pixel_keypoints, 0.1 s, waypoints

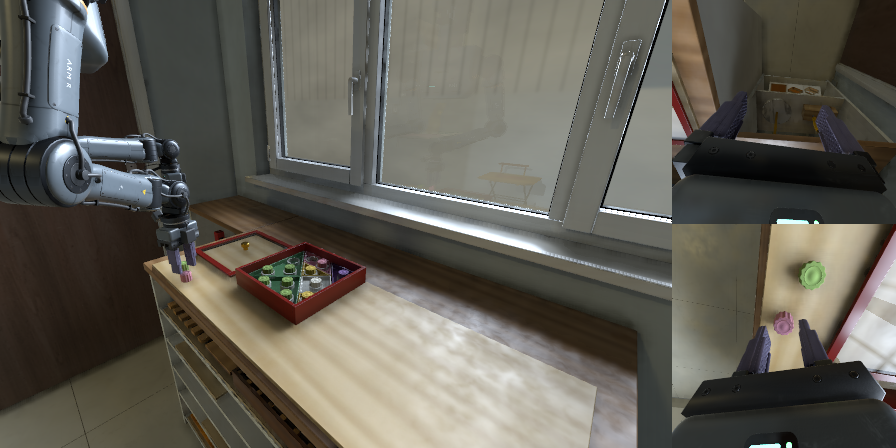R -431 117 856, -1 94 35, 35 -32 88, 40. L -625 -81 1182, -1 94 35, -67 -26 70, 94. Base. Camera 1206, 1 -94 -35

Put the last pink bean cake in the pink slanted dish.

R342509507342573512356561502 L335422500 B500500500
